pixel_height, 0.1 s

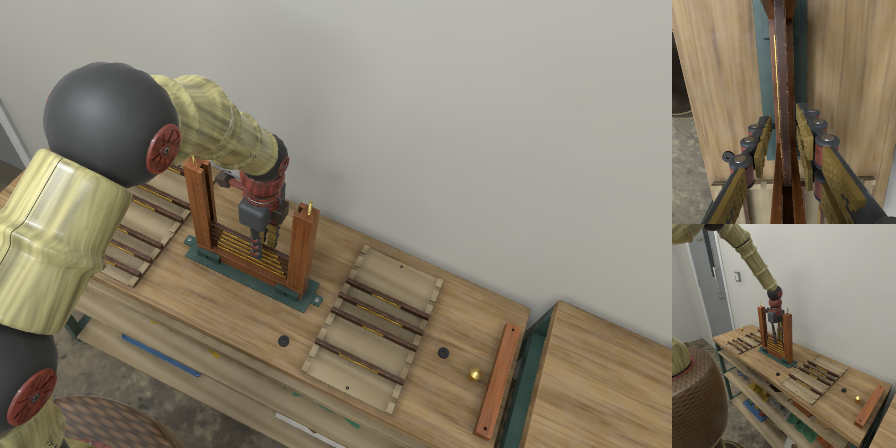R -38 968 579, 0 100 0, 42 0 91, 27. Base. Camera 1103, 10 83 55, 99 -12 0

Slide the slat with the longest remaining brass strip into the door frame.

R260239159 B500500500
